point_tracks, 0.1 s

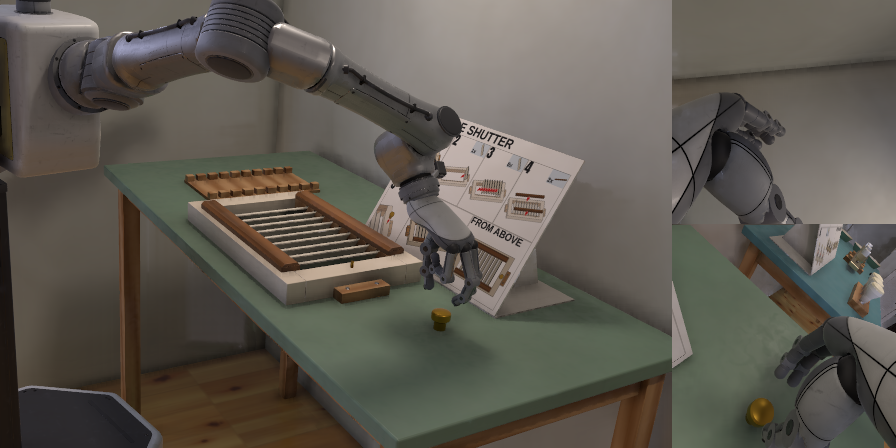R 174 102 1272, -8 94 33, 65 30 -70, 47, tips 13 19 134, 25 82 135, 7 83 135, -11 44 72. L -420 -449 2014, 85 -40 -34, -27 23 -94, 104, tips 9 10 133, 25 -112 135, 6 -113 135, -11 -113 131. Base. Camera 577, 8 -94 -33
0: (454.3, 216.2, 1.232)
1: (429.0, 279.9, 1.295)
2: (460.7, 295.0, 1.248)
3: (0.013, 0.019, 0.134)
4: (0.025, 0.082, 0.135)
5: (0.007, 0.083, 0.135)
6: (-0.011, 0.044, 0.072)
10: (132.0, 66.9, 2.055)
11: (156.6, 45.1, 1.956)
12: (179.4, 44.3, 2.072)
13: (0.009, 0.010, 0.133)
14: (0.025, -0.112, 0.135)
15: (0.006, -0.113, 0.135)
16: (-0.011, -0.113, 0.131)
base: (0.000, 0.000, 0.000)

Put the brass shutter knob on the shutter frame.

0: (452.9, 226.9, 1.237)
1: (427.8, 289.9, 1.300)
2: (459.4, 305.3, 1.253)
3: (0.014, 0.019, 0.134)
4: (0.025, 0.083, 0.135)
6: (-0.011, 0.043, 0.072)
